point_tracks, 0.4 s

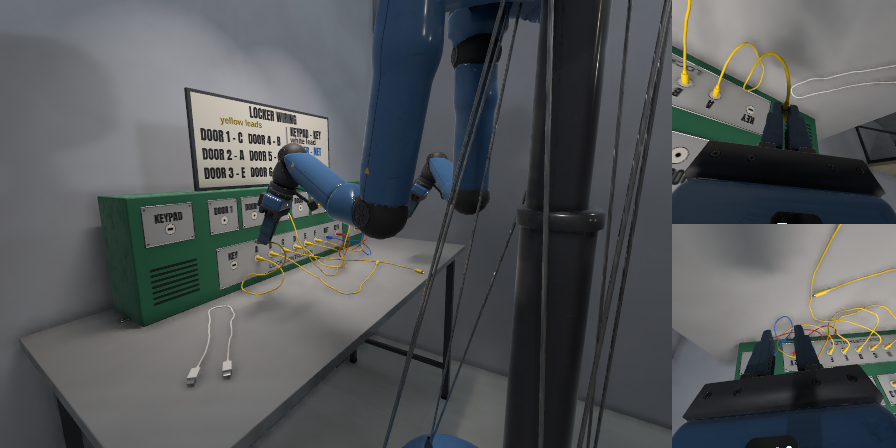R 281 -40 1204, -40 84 36, -45 16 -88, 29. L -188 38 815, -37 90 22, -17 17 -97, 11. Base. Camera 1157, -2 -99 -17
0: (422.1, 185.7, 1.161)
1: (408.3, 212.0, 1.226)
2: (405.2, 213.7, 1.182)
10: (278.8, 195.7, 0.789)
11: (261.7, 238.7, 0.801)
12: (266.3, 236.2, 0.830)
base: (0.000, 0.000, 0.000)

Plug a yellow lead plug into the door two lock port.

0: (422.1, 185.7, 1.161)
1: (408.2, 212.0, 1.226)
2: (405.1, 213.7, 1.182)
10: (287.7, 183.4, 0.867)
11: (275.1, 221.7, 0.900)
12: (279.5, 220.6, 0.917)
